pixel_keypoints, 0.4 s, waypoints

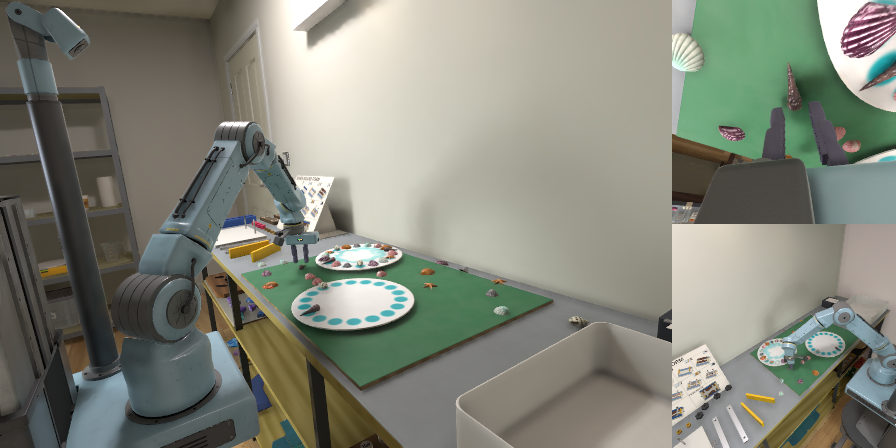R -127 115 1197, 9 98 20, 97 -5 -22, 25. Camera 1221, -9 -98 -20

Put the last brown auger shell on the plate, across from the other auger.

R457507502455560503468559501
